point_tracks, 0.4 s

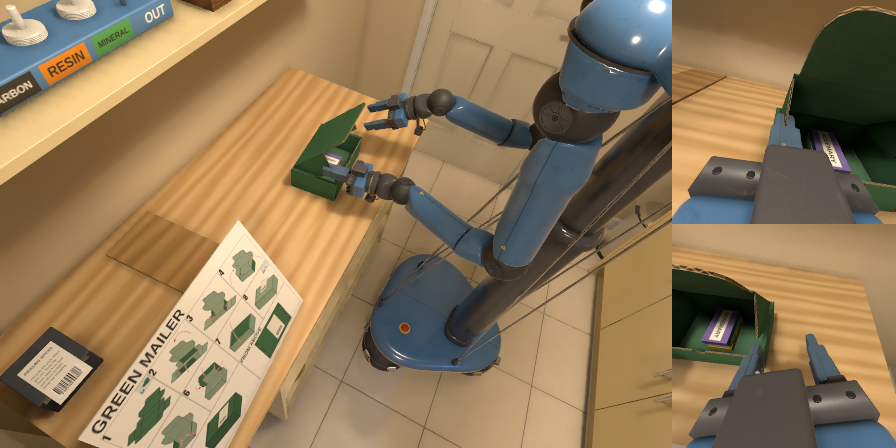R 110 -339 1168, -85 3 53, 19 -91 37, 60. L -24 -155 1054, -93 -29 21, 36 -76 55, 2. Base. Camera 889, 9 -57 -82
0: (405.5, 108.7, 1.104)
1: (367.6, 126.6, 1.153)
2: (371.6, 106.2, 1.183)
10: (366.3, 180.2, 1.030)
11: (327.9, 166.5, 1.060)
12: (325.1, 171.7, 1.048)
base: (0.000, 0.000, 0.000)

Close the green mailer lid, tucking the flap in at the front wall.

0: (403.5, 81.9, 1.064)
1: (371.9, 113.4, 1.120)
2: (364.5, 89.5, 1.131)
10: (366.3, 180.2, 1.030)
11: (327.7, 166.7, 1.060)
12: (325.1, 171.5, 1.049)
